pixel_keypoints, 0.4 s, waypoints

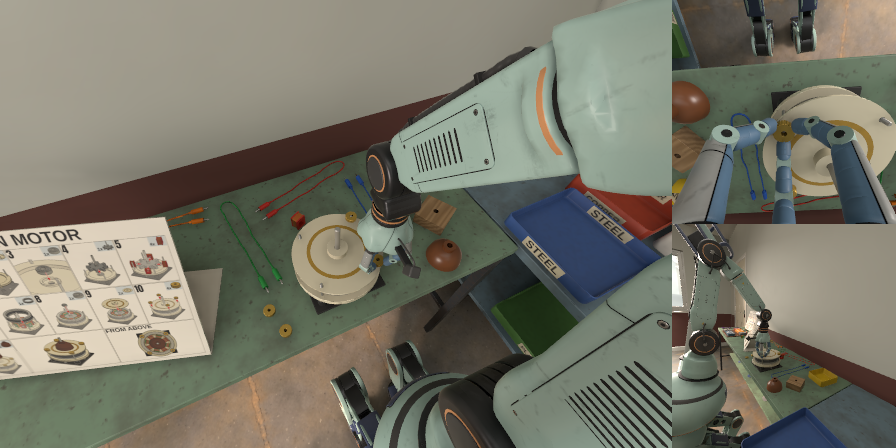R 85 71 579, 0 58 81, -99 -14 10, 19, tips 0 -17 146, 15 10 146, -15 8 146. Base. Head -25 55. Camera 623, 0 -57 -82

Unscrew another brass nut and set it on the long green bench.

R549499497544545509537555486t500513494i485489491m518491490 B500500500 E499500
